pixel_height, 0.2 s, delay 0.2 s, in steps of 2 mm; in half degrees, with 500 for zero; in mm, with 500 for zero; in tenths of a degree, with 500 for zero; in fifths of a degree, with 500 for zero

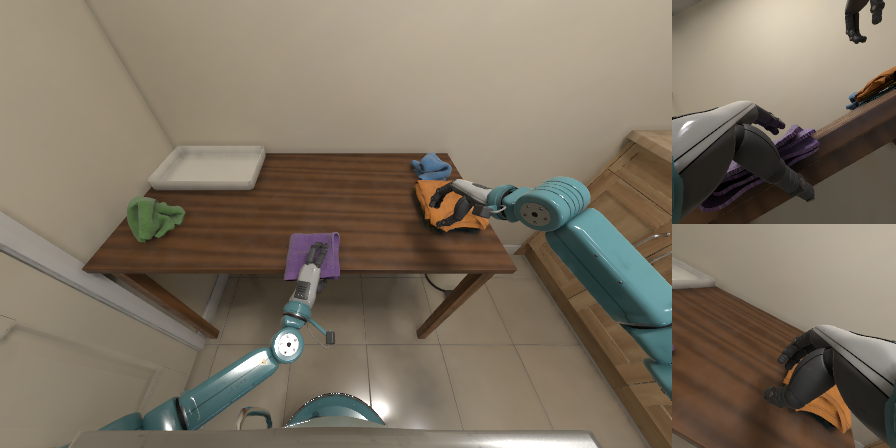R 254 400 388, -34 93 16, 0 -17 99, 41, tips 15 19 124, 21 75 125, 4 75 125. L -34 548 329, 30 54 78, 0 82 -57, 94, tips 15 8 124, 21 -101 126, 4 -101 125. Base. Head 0 49. Camera 1353, 0 75 66, 100 0 0

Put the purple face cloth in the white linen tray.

R437212476500500500499t500500500i500500500m500499500 L323263404500500500494t500496500i500502500m500504500 B500500500 E501500
